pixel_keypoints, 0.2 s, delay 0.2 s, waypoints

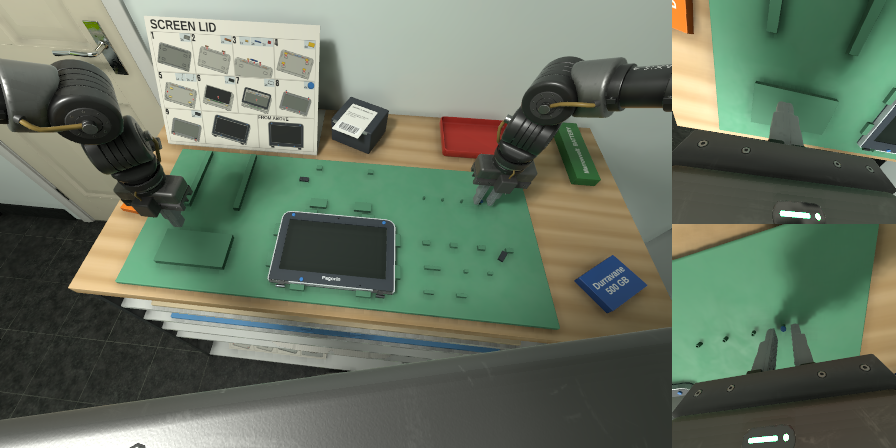R 348 -59 739, 0 53 85, 99 9 -6, 21. L -329 -8 651, 0 53 85, 99 9 -6, 0. Base. Head -7 58. Camera 630, 0 -53 -85

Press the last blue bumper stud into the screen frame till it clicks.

R669410503635461503656463503 L312438500346493500337492500 B500500500 E501500
